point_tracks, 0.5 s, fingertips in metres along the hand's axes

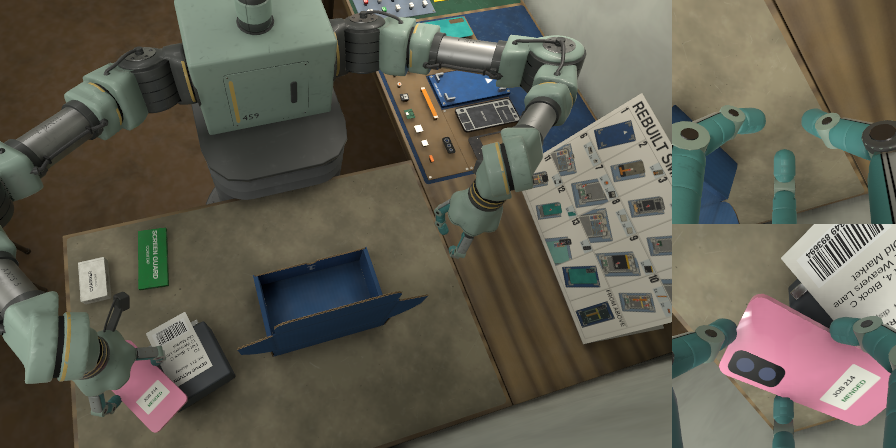R -351 245 751, -8 42 91, 76 61 -22, 78, tips 0 -47 146, 41 23 146, -41 23 146. L 234 26 880, -10 47 88, 95 -21 22, 33, tips 0 24 146, 21 -12 147, -21 -12 146. Base. Camera 1769, 7 -41 -91
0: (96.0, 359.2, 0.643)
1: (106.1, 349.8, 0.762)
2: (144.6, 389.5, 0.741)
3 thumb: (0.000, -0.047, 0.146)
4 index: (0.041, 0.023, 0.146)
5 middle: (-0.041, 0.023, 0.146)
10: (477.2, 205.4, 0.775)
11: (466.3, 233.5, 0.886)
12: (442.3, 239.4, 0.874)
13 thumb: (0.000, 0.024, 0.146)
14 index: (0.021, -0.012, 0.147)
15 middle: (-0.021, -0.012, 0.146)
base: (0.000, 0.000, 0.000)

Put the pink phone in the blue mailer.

0: (175.7, 288.3, 0.686)
1: (170.1, 302.8, 0.796)
2: (216.1, 311.7, 0.795)
3 thumb: (0.000, -0.027, 0.142)
4 index: (0.011, 0.009, 0.137)
5 middle: (-0.012, 0.010, 0.138)
10: (477.3, 205.2, 0.775)
11: (466.5, 233.4, 0.886)
12: (442.3, 239.3, 0.874)
15 middle: (-0.022, -0.012, 0.146)
